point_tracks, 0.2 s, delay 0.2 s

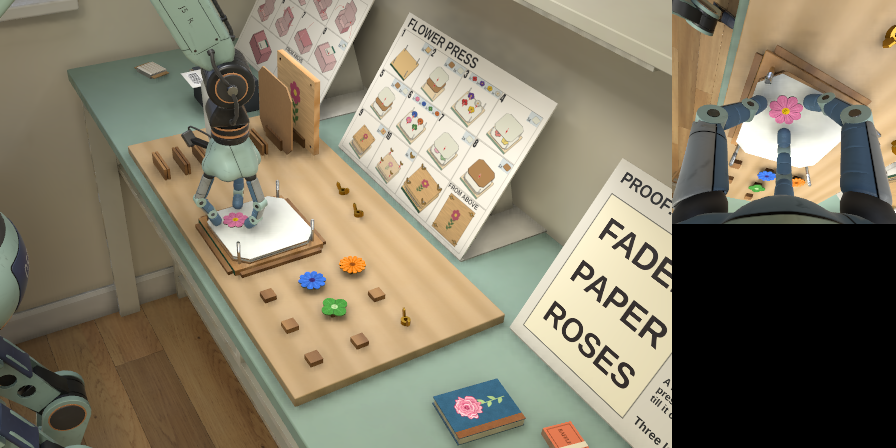R -172 -18 1328, -4 80 59, 89 -24 38, 47, tips 0 -30 147, 29 17 147, -27 16 147. Base. Camera 1632, 3 -81 -59
0: (230.2, 151.3, 1.257)
1: (214.1, 217.1, 1.315)
2: (251.8, 207.7, 1.341)
3: (0.000, -0.030, 0.147)
4: (0.029, 0.017, 0.147)
5: (-0.027, 0.016, 0.147)
base: (0.000, 0.000, 0.000)

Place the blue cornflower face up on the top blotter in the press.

0: (230.1, 147.7, 1.252)
1: (211.9, 214.3, 1.309)
2: (253.8, 203.9, 1.338)
3: (0.000, -0.036, 0.147)
4: (0.031, 0.018, 0.146)
5: (-0.031, 0.018, 0.147)
